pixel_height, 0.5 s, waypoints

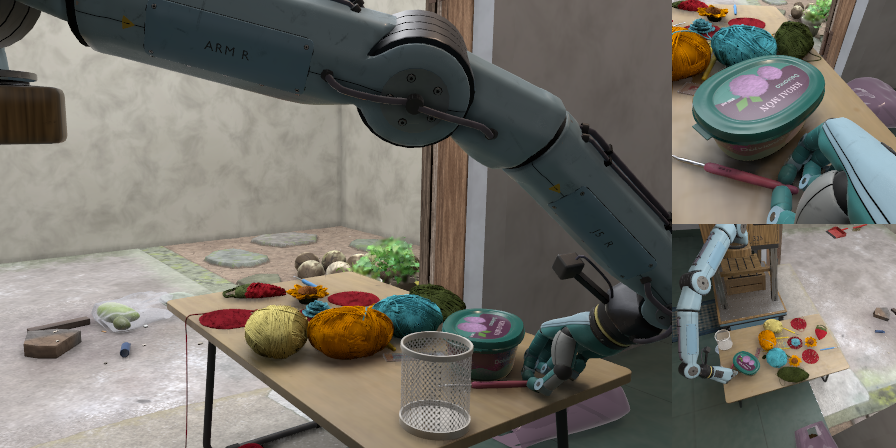R 257 352 777, -50 87 1, 1 0 100, 0, tips 18 36 106, 19 53 108, 6 43 68, -10 41 60, -22 40 54. Camera 349, 0 17 99, 100 0 0

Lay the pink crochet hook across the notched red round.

R541375021t500503499i500497499m500500500r500500500l500500500
